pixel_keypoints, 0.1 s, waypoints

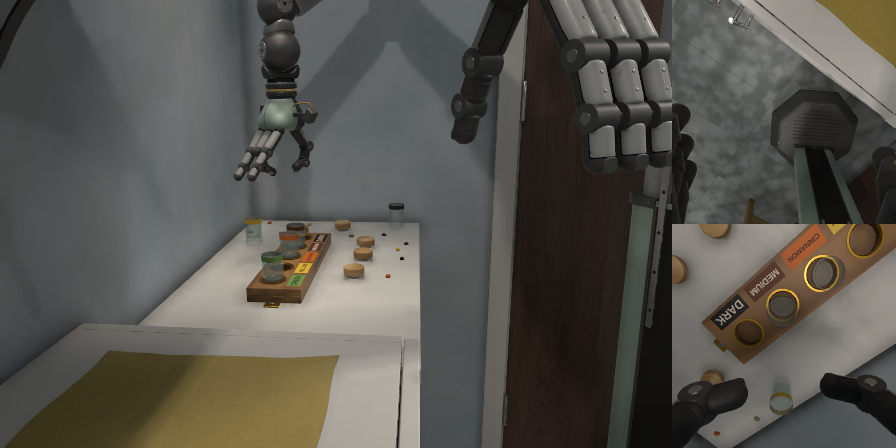R -101 -99 1175, 2 97 24, -67 19 -71, 47, tips 0 -33 129, 23 102 130, 0 31 131, -23 97 134. L 129 -61 388, 2 97 25, -41 -22 88, 126, tips 0 76 145, 23 -74 147, 0 -74 147, -23 -74 147. Base. Camera 360, -2 -97 -25

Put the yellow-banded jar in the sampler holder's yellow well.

R441317503454407503434413504t500500500i500500500m500500499r500506495 L709102498629348499791376498 B499500500
